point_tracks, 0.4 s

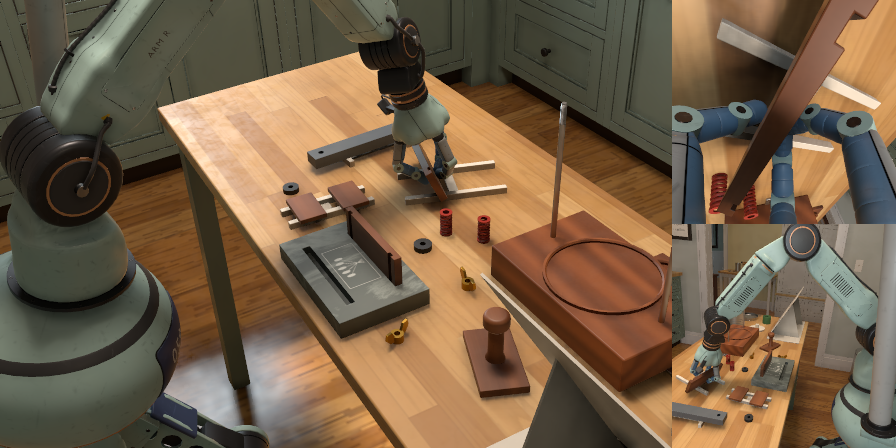R 173 -84 1405, 37 75 55, 93 -35 -14, 7, tips 0 -24 141, 5 1 135, -6 1 136. Base. Camera 779, -8 -82 -57
0: (415.9, 114.2, 1.339)
1: (430.6, 175.6, 1.407)
2: (445.9, 169.9, 1.403)
3: (0.000, -0.024, 0.141)
4: (0.005, 0.001, 0.135)
5: (-0.006, 0.001, 0.136)
base: (0.000, 0.000, 0.000)

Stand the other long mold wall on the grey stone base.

0: (417.2, 113.0, 1.338)
1: (430.7, 175.0, 1.407)
2: (448.5, 168.3, 1.402)
3: (0.000, -0.005, 0.136)
4: (-0.016, -0.010, 0.126)
5: (0.017, -0.010, 0.125)
